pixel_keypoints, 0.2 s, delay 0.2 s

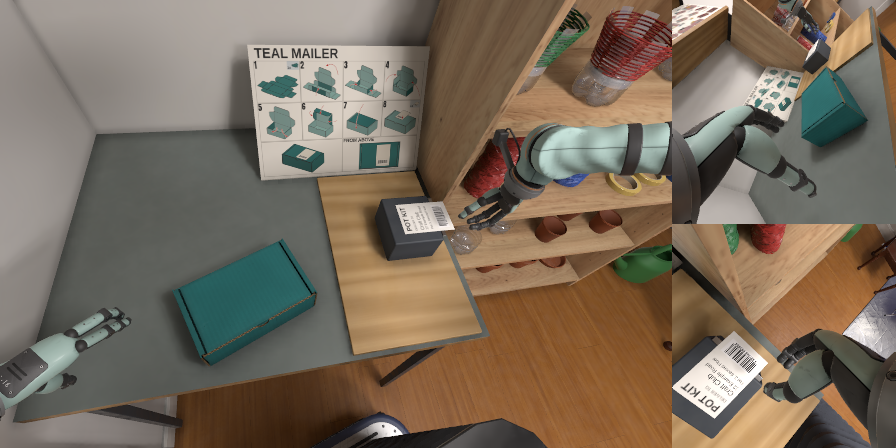R 269 -11 673, -74 47 49, 65 31 69, 33, tips 13 17 104, 18 62 105, 3 62 105. L -326 171 450, -4 21 98, -60 78 -19, 81, tips 12 9 104, 18 -88 104, 4 -88 105. Base. Camera 654, 11 -56 -82

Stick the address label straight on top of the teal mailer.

R674454564614492563623502554t500500500i500500500m500499500 L182715501t500500500i500501500m500500500 B500500500
